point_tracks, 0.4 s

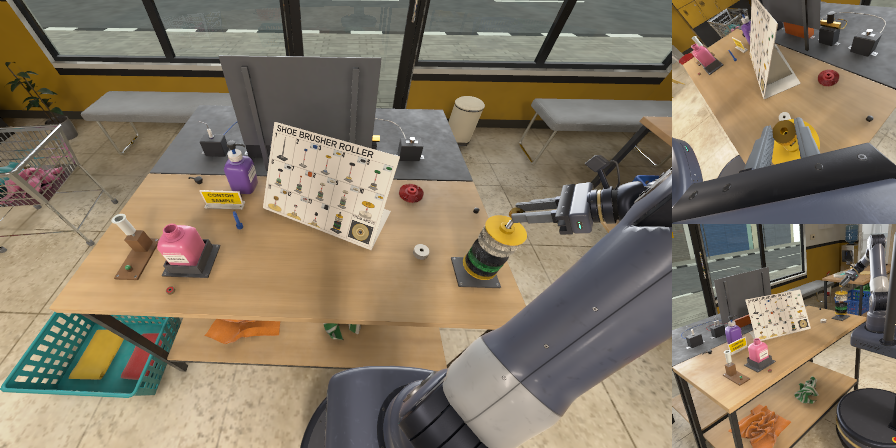R 419 -26 630, -64 6 76, 57 -62 53, 31. Base. Head 2 50. Camera 733, 0 -65 -76
0: (590.9, 205.7, 0.539)
1: (517.2, 218.3, 0.617)
2: (522.1, 204.7, 0.644)
base: (0.000, 0.000, 0.000)
head: (0.041, 0.865)

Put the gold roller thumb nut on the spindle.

0: (583.2, 213.5, 0.556)
1: (512.9, 223.4, 0.636)
2: (516.9, 212.5, 0.658)
